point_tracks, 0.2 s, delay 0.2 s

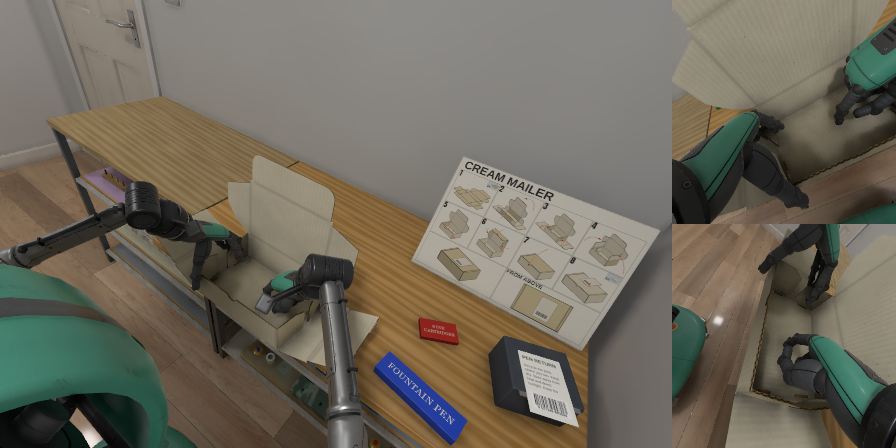R -102 191 668, -7 83 56, -62 -47 63, 0, tips 33 78 94, 28 110 121, 6 40 64, -10 37 59, -22 37 55. L -249 97 697, 0 87 50, -53 43 -73, 96, tips 16 17 121, 21 -102 125, 6 -103 125, -14 -100 121, -28 -97 106. Base. Camera 1354, 14 -77 -62
0: (284.7, 272.0, 0.602)
1: (288.2, 318.1, 0.662)
2: (283.2, 311.8, 0.675)
3: (0.033, 0.078, 0.094)
4: (0.028, 0.110, 0.121)
5: (0.006, 0.040, 0.064)
6: (-0.010, 0.037, 0.059)
7: (-0.022, 0.037, 0.055)
10: (208.8, 219.6, 0.637)
11: (197.2, 282.9, 0.655)
12: (239.9, 254.6, 0.740)
13: (0.016, 0.017, 0.121)
14: (0.021, -0.102, 0.125)
15: (0.006, -0.103, 0.125)
16: (-0.014, -0.100, 0.121)
17: (-0.028, -0.097, 0.106)
base: (0.000, 0.000, 0.000)

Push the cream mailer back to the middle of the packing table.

0: (283.5, 247.0, 0.572)
1: (289.7, 299.8, 0.627)
2: (284.5, 294.0, 0.640)
4: (0.027, 0.103, 0.123)
5: (0.006, 0.041, 0.064)
10: (209.8, 219.8, 0.642)
11: (198.0, 282.9, 0.658)
12: (240.3, 255.0, 0.744)
13: (0.015, 0.016, 0.121)
14: (0.021, -0.102, 0.126)
15: (0.004, -0.104, 0.125)
16: (-0.012, -0.098, 0.121)
17: (-0.028, -0.099, 0.105)
